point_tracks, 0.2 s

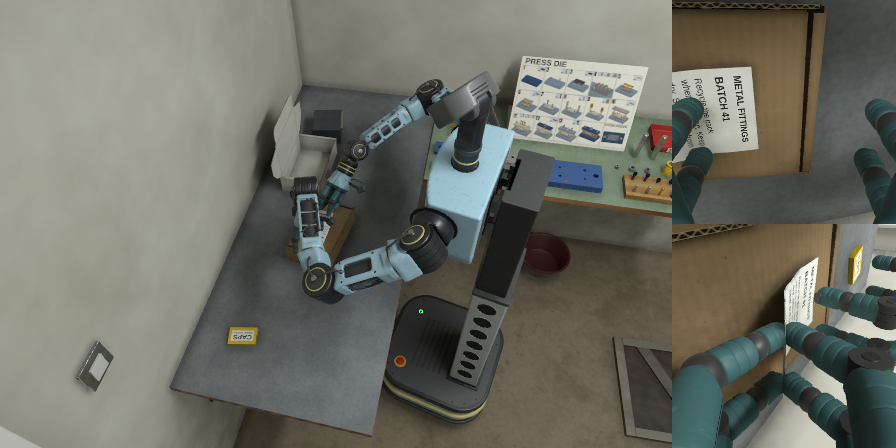R -35 -48 1738, -46 88 10, -30 -5 -95, 0, tips 18 -5 131, 19 7 131, -19 5 129, -19 -6 130. L -87 46 1666, 0 67 74, -39 68 -62, 100, tips 19 58 131, 19 -58 131, -19 -58 131, -19 57 131. Base. Camera 1462, -6 -61 -79
0: (341.2, 176.2, 1.726)
1: (325.5, 208.7, 1.747)
2: (323.6, 208.3, 1.728)
3: (0.018, -0.005, 0.131)
4: (0.019, 0.007, 0.131)
5: (-0.019, 0.005, 0.129)
6: (-0.019, -0.006, 0.130)
10: (306.2, 211.3, 1.578)
11: (299.4, 250.8, 1.629)
12: (315.3, 224.5, 1.703)
13: (0.019, 0.058, 0.131)
14: (0.019, -0.058, 0.131)
15: (-0.019, -0.058, 0.131)
16: (-0.019, 0.057, 0.131)
base: (0.000, 0.000, 0.000)

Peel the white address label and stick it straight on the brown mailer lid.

0: (341.4, 177.9, 1.717)
1: (326.4, 210.1, 1.750)
2: (324.2, 210.2, 1.731)
3: (0.019, 0.006, 0.126)
4: (0.021, -0.011, 0.122)
5: (-0.019, -0.007, 0.123)
6: (-0.019, 0.006, 0.124)
10: (307.2, 212.4, 1.589)
11: (300.4, 251.7, 1.641)
12: (316.2, 225.5, 1.715)
15: (-0.019, -0.059, 0.131)
16: (-0.019, 0.058, 0.131)
